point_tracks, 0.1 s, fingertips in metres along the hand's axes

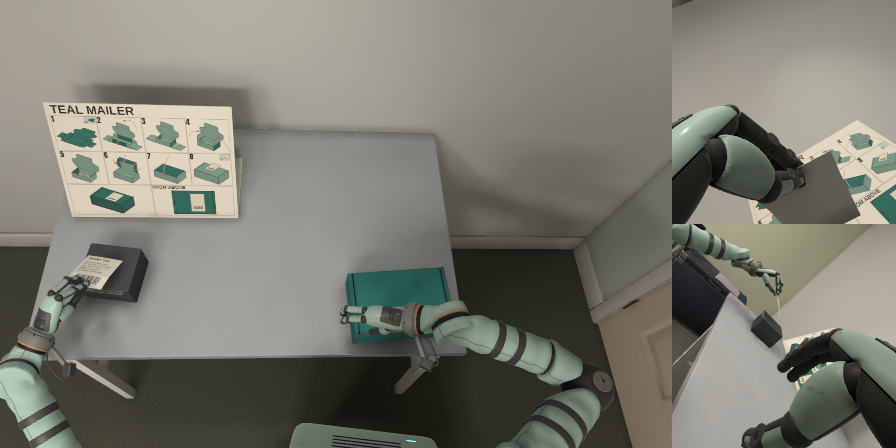R 47 211 1068, -47 32 82, -84 -43 -31, 58, tips 13 4 105, 18 74 105, 4 74 105. L -522 126 1057, 39 -52 77, -11 80 59, 0, tips 13 -33 104, 18 -42 105, 4 -43 105. Base. Camera 1974, 7 -47 -88
0: (389.9, 313.9, 0.970)
1: (373.0, 330.9, 1.081)
2: (342.1, 317.0, 1.056)
3 thumb: (0.013, 0.004, 0.105)
4 index: (0.018, 0.074, 0.105)
5 middle: (0.004, 0.074, 0.105)
10: (33.5, 322.8, 0.965)
11: (83.1, 287.6, 1.063)
12: (81.3, 280.6, 1.051)
13 thumb: (0.013, -0.033, 0.104)
14 index: (0.018, -0.042, 0.105)
15 middle: (0.004, -0.043, 0.105)
base: (0.000, 0.000, 0.000)

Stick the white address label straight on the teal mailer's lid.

0: (390.0, 313.8, 0.970)
1: (373.0, 330.9, 1.081)
2: (342.0, 317.0, 1.056)
5 middle: (0.004, 0.075, 0.106)
10: (33.6, 322.8, 0.965)
11: (83.1, 287.6, 1.063)
12: (81.3, 280.6, 1.051)
13 thumb: (0.014, -0.043, 0.101)
14 index: (0.017, -0.035, 0.103)
15 middle: (0.004, -0.040, 0.103)
